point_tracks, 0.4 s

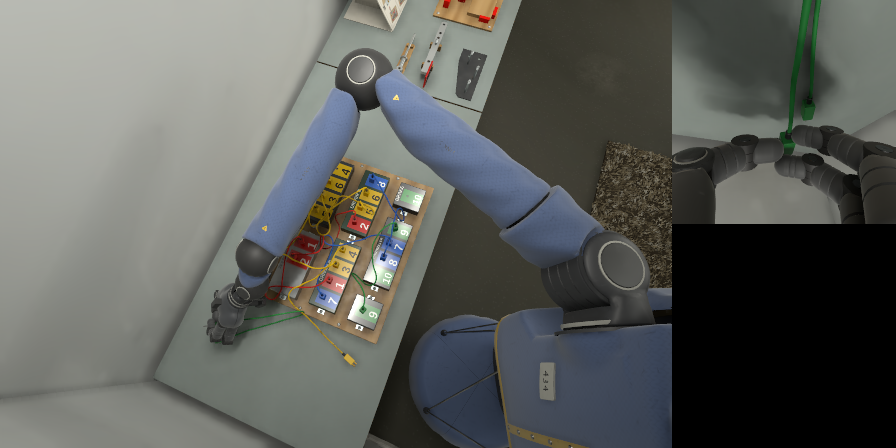R -330 271 1087, -53 52 68, 17 84 -51, 0, tips 0 -12 158, 15 16 162, -15 2 157. Base. Camera 2005, -5 -32 -95
0: (229.5, 305.8, 1.006)
1: (214.1, 318.8, 1.092)
2: (214.2, 325.9, 1.082)
3: (0.000, -0.012, 0.158)
4: (0.015, 0.016, 0.162)
5: (-0.015, 0.002, 0.157)
base: (0.000, 0.000, 0.000)

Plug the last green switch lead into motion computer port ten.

0: (234.3, 304.6, 0.985)
1: (218.5, 318.9, 1.070)
2: (219.0, 326.1, 1.060)
3: (0.000, -0.005, 0.153)
4: (0.015, 0.005, 0.156)
5: (-0.015, 0.002, 0.156)
